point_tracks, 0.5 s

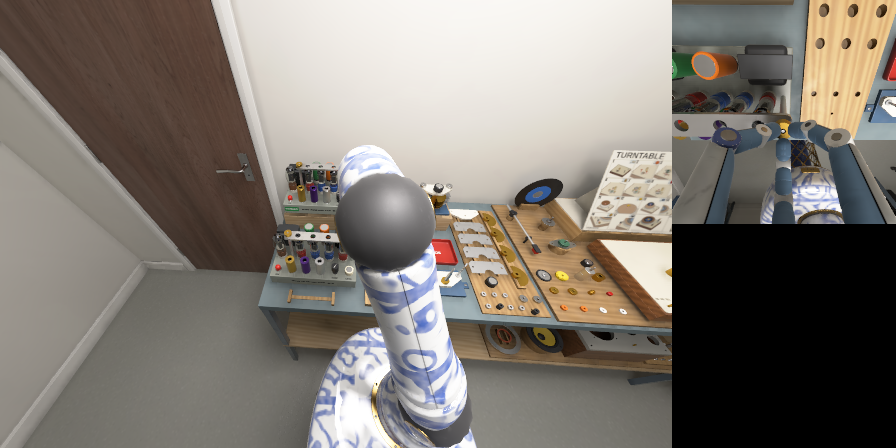R 58 31 708, 0 67 74, 83 41 -37, 11, tips 0 -13 144, 11 7 145, -12 6 145. Base. Head 3 48. Camera 1612, 0 -67 -74
0: (355.8, 205.3, 0.619)
1: (349.2, 230.9, 0.714)
2: (357.6, 235.0, 0.702)
3: (0.000, -0.013, 0.144)
4: (0.011, 0.007, 0.145)
5: (-0.012, 0.006, 0.145)
base: (0.000, 0.000, 0.000)
head: (0.055, 0.837)

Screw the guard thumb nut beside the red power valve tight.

0: (355.7, 205.0, 0.618)
1: (346.2, 229.2, 0.717)
2: (360.6, 236.1, 0.698)
3: (0.000, -0.024, 0.147)
4: (0.021, 0.012, 0.147)
5: (-0.022, 0.013, 0.147)
